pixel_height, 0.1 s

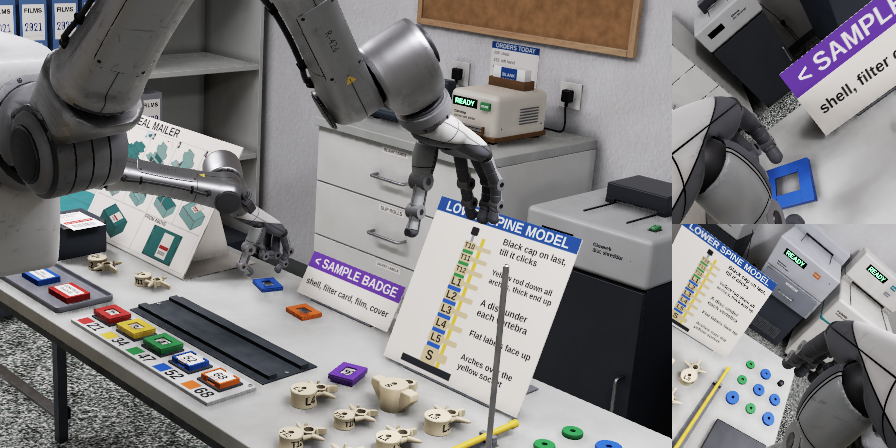R 153 381 1308, 0 100 0, 77 0 64, 104, tips 9 -10 133, 25 112 135, 7 113 135, -11 113 131. L -110 742 2098, -5 100 -5, -77 -7 -64, 34, tips 14 -16 125, 17 -86 126, 7 -47 80, -11 -43 71. Base. Camera 782, 1 29 96, 100 -5 0

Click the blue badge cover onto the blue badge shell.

R443217401 L266267042504525494501t500500500i501500499m500500500r500500500 B500500500
